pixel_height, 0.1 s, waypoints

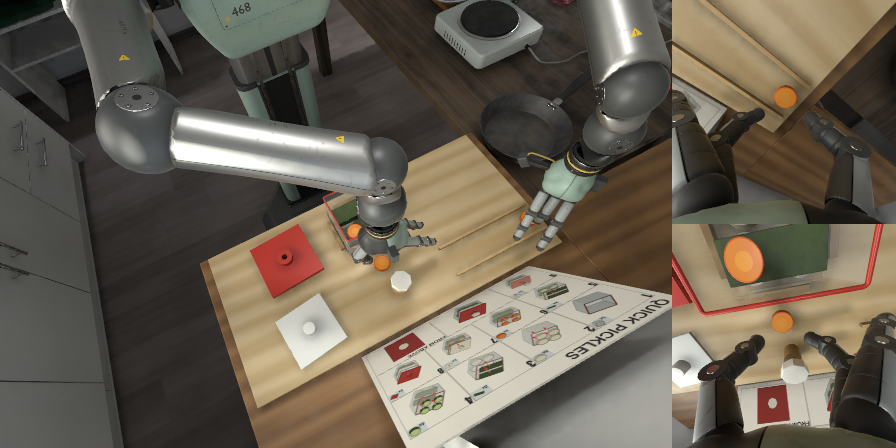R 29 680 257, 3 100 2, 93 -4 37, 45, tips 0 -32 145, 23 98 133, 0 31 147, -23 103 129. L 375 680 353, -4 100 -2, 51 4 86, 45, tips 0 33 145, 23 -102 129, 0 -30 147, -23 -103 129. Base. Camera 761, -9 90 44, 99 10 0

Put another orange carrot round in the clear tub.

R382253075500500500499t500500500i500505495m500500500 L541205081501499499501t500500500i500500500m500500500r500499500 B500500500
